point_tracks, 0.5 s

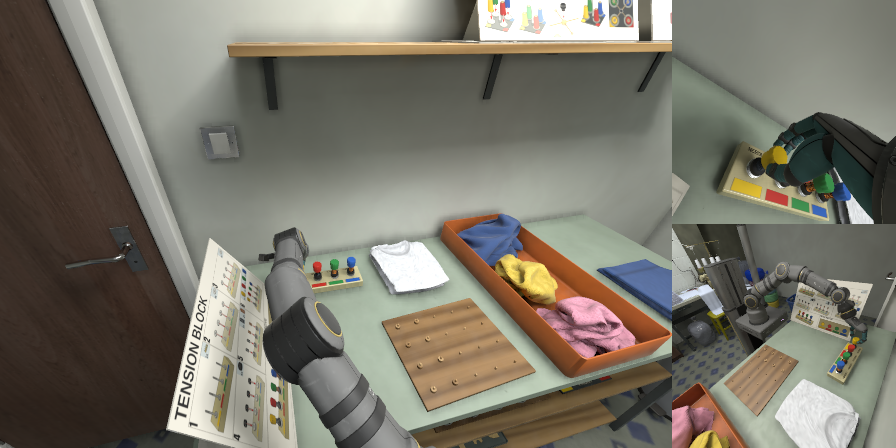R -112 132 862, -1 80 60, 11 -60 79, 20, tips 12 23 104, 21 55 106, 5 56 105. Base. Camera 1482, 0 -83 -56
0: (295.4, 235.7, 0.790)
1: (297.1, 270.6, 0.846)
2: (299.8, 261.2, 0.878)
3: (0.012, 0.023, 0.104)
4: (0.021, 0.055, 0.106)
5: (0.005, 0.056, 0.105)
base: (0.000, 0.000, 0.000)

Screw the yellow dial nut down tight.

0: (293.0, 235.3, 0.790)
1: (295.1, 267.9, 0.854)
2: (301.1, 263.2, 0.869)
3: (0.016, 0.039, 0.099)
4: (0.018, 0.044, 0.103)
5: (0.005, 0.048, 0.103)
